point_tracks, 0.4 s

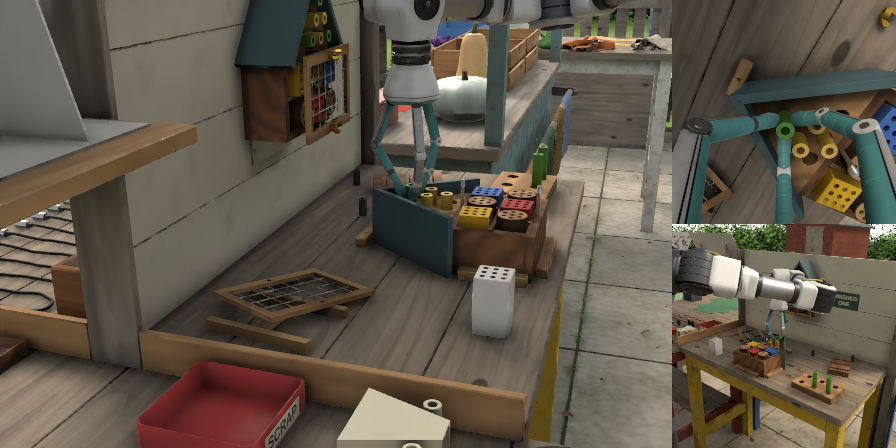R 119 -54 1228, 3 94 34, 94 9 -34, 13, tips 0 -12 199, 12 8 199, -11 6 199. Base. Camera 1310, -2 -94 -34
0: (409.8, 115.6, 1.187)
1: (399.4, 188.7, 1.233)
2: (419.5, 190.3, 1.222)
3: (0.000, -0.012, 0.199)
4: (0.012, 0.008, 0.199)
5: (-0.011, 0.006, 0.199)
base: (0.000, 0.000, 0.000)

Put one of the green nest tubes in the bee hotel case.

0: (409.8, 123.8, 1.192)
1: (403.4, 196.7, 1.235)
2: (415.4, 197.7, 1.229)
3: (0.000, -0.001, 0.195)
4: (-0.006, -0.002, 0.191)
5: (0.009, -0.002, 0.191)
